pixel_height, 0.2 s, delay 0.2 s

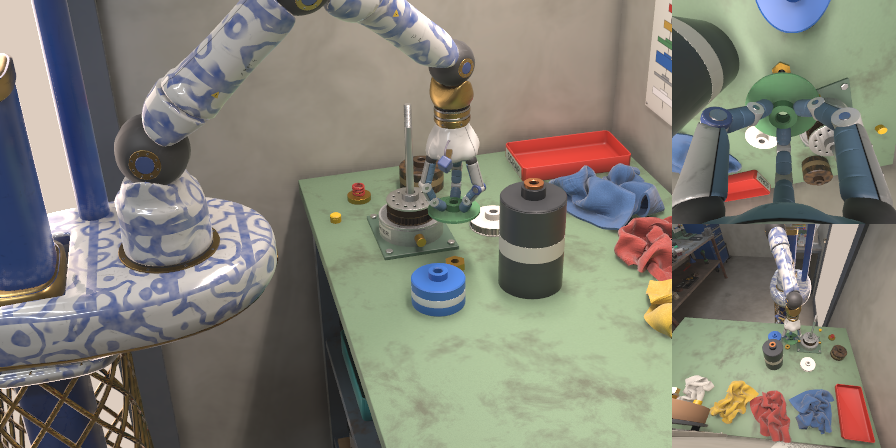R 150 798 1468, 1 100 1, -73 0 69, 27, tips 0 -22 146, 18 10 146, -18 10 146. Base. Camera 926, -3 49 87, 100 7 0

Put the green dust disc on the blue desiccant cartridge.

R441223125499500501485t500508497i492495496m509494496 B500500500
